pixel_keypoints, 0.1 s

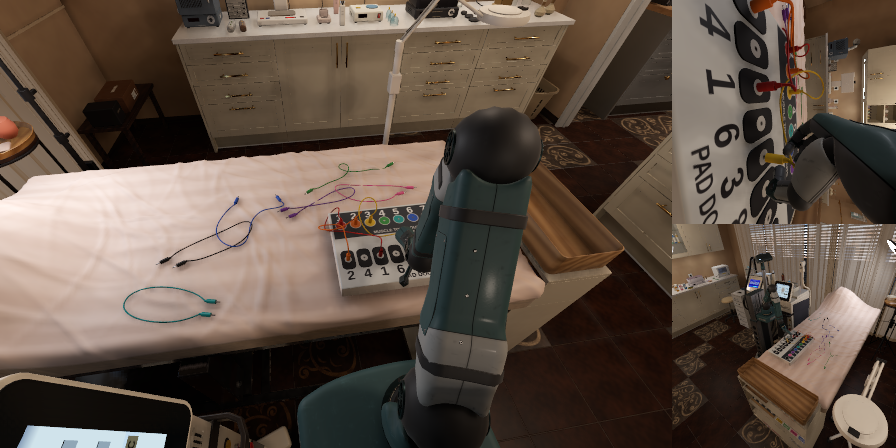R 243 66 898, 54 28 79, -49 -66 57, 10, tips 17 30 107, 18 65 108, 7 45 69. Base. Head -12 49. Camera 798, 0 -66 -75

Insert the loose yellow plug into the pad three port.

R567507496580533498577525493t500500500i500499500m499499505 B500500500
